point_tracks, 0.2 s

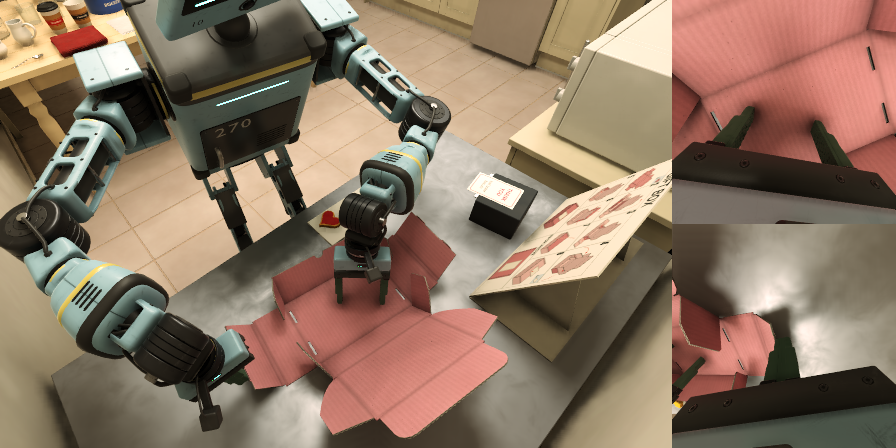R -170 270 678, 22 51 83, -81 57 -14, 0. L 54 158 825, 2 84 54, -100 -1 5, 80. Base. Camera 1555, -3 -64 -77
0: (204.9, 361.0, 0.578)
1: (243.4, 372.0, 0.679)
2: (233.8, 379.1, 0.676)
10: (361.2, 251.8, 0.760)
11: (336.9, 295.7, 0.828)
12: (383.4, 296.8, 0.822)
base: (0.000, 0.000, 0.000)

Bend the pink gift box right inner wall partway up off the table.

0: (203.6, 368.2, 0.588)
1: (236.9, 381.7, 0.688)
2: (224.7, 390.1, 0.682)
10: (361.0, 255.9, 0.769)
11: (336.8, 298.6, 0.837)
12: (383.0, 299.8, 0.832)
base: (0.000, 0.000, 0.001)
